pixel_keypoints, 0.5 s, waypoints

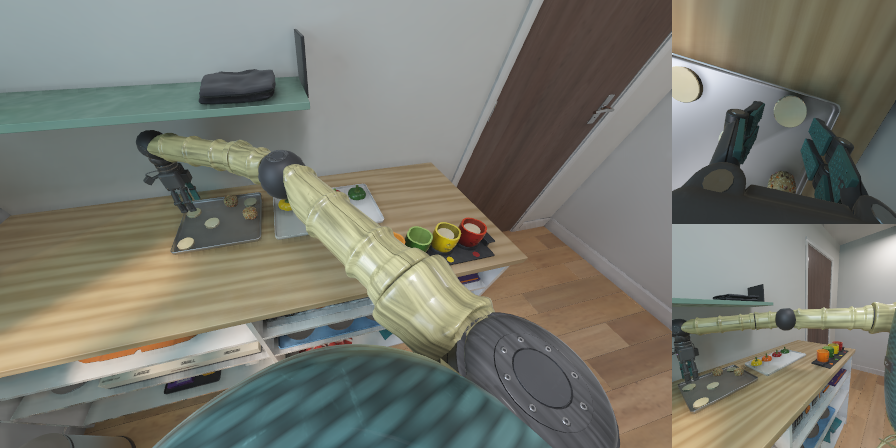R -561 -83 860, 1 70 71, -22 -69 69, 60. Base. Head -29 45. Camera 1443, 0 -70 -71

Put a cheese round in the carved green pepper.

R335426505349476506353457505 B500500500
